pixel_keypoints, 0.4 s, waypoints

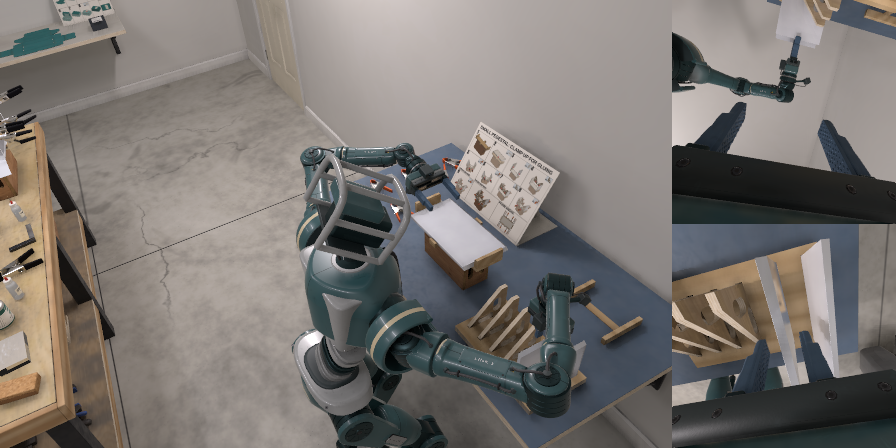R 554 305 1401, 12 75 66, 44 55 -71, 36. L 315 -69 1559, 47 71 -53, 89 -38 27, 84. Base. Camera 2163, -12 -75 -65

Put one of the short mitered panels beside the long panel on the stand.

R710650529698682524710700531 L583424500620454500590474500
